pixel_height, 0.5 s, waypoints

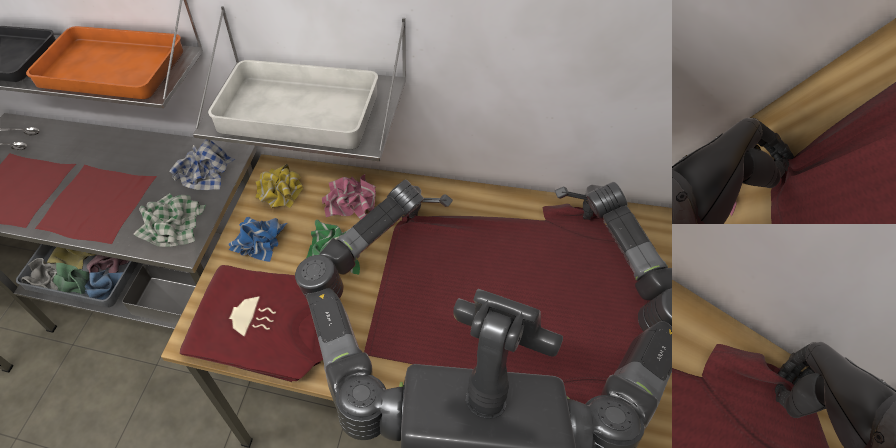R 566 1279 1006, 2 100 4, 36 -4 93, 7, tips 16 42 120, 21 61 124, 4 66 124, -12 66 122, -28 67 109. L 92 1277 1043, 0 100 0, -13 0 -99, 0, tips 12 -49 120, 21 -55 126, 4 -58 126, -12 -49 122, -28 -51 109. Base. Camera 1293, -8 78 63, 99 10 0

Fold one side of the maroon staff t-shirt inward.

R586214015500500500493t500509498i500492498m500493499r500493500l500494500 L412215014500500500500t508477487i498520491m501512495r500500500 B500500500
